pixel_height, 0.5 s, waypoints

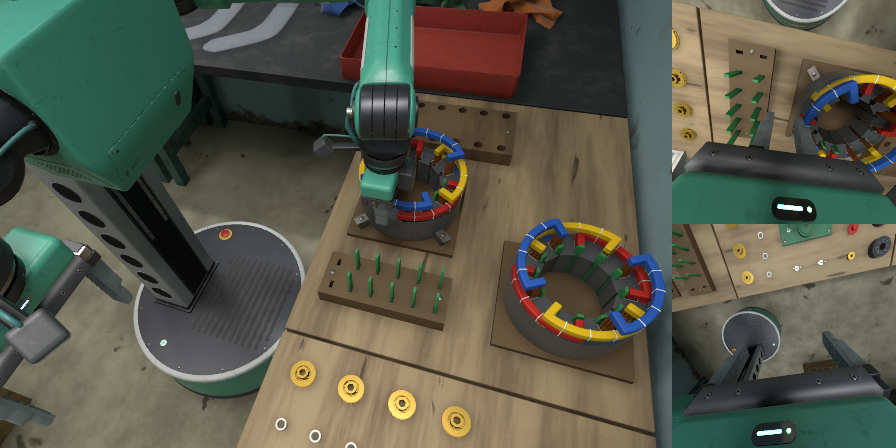R -277 368 137, 0 100 0, -32 0 -95, 110. L 29 576 441, 0 100 0, 31 0 95, 29. Base. Camera 729, -8 81 58, 100 9 0

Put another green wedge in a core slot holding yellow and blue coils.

R079348360500500500500 L357240125499500500500 B500500500
